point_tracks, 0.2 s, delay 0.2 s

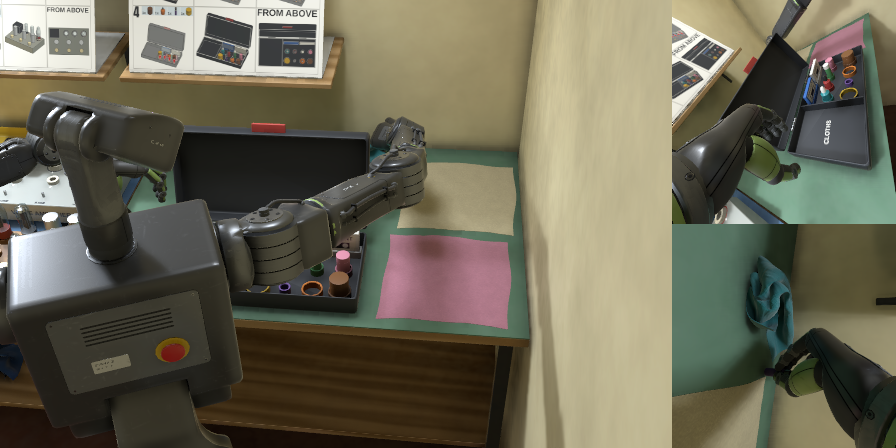R 148 -168 1926, 46 23 86, -77 -39 51, 3, tips 16 37 124, 20 51 125, 4 58 126, -12 50 122, -28 52 110. L -377 -41 1597, 20 71 67, -87 45 -22, 55, tips 15 -12 124, 21 -82 125, 4 -82 126, -13 -82 122, -28 -85 109. Base. Camera 1953, -4 -77 -63
0: (376.9, 135.7, 1.823)
1: (401.6, 153.7, 1.920)
2: (393.9, 150.4, 1.932)
3: (0.016, 0.037, 0.124)
4: (0.020, 0.051, 0.125)
5: (0.004, 0.058, 0.126)
6: (-0.012, 0.050, 0.122)
7: (-0.028, 0.052, 0.110)
10: (119.3, 154.9, 1.516)
11: (124.6, 210.6, 1.589)
12: (159.9, 193.5, 1.605)
13: (0.015, -0.012, 0.124)
14: (0.021, -0.082, 0.125)
15: (0.004, -0.082, 0.126)
16: (-0.013, -0.082, 0.122)
17: (-0.028, -0.085, 0.109)
base: (0.000, 0.000, 0.000)

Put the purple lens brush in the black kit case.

0: (377.1, 133.5, 1.817)
1: (401.5, 151.5, 1.915)
2: (394.7, 148.5, 1.925)
3: (0.017, 0.047, 0.120)
4: (0.020, 0.047, 0.123)
5: (0.005, 0.050, 0.122)
6: (-0.012, 0.051, 0.122)
10: (119.3, 154.9, 1.516)
11: (124.5, 210.6, 1.589)
12: (159.9, 193.5, 1.605)
14: (0.021, -0.081, 0.125)
15: (0.004, -0.081, 0.126)
17: (-0.027, -0.085, 0.109)
